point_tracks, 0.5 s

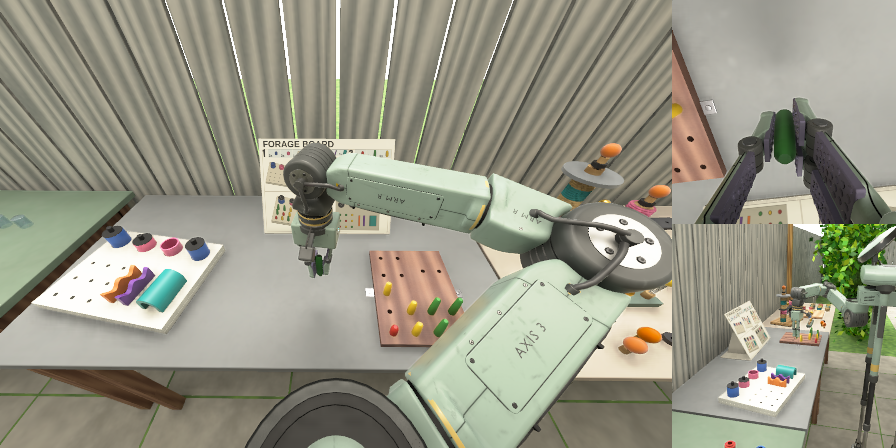R -36 97 532, 1 74 67, -98 -11 13, 15. Base. Head 0 42. Camera 553, 0 -74 -67
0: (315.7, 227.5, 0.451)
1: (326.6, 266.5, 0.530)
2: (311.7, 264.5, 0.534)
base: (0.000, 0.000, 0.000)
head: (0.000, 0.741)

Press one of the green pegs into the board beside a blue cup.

0: (259.8, 206.6, 0.464)
1: (275.0, 247.2, 0.544)
2: (266.9, 246.1, 0.547)
head: (0.002, 0.741)
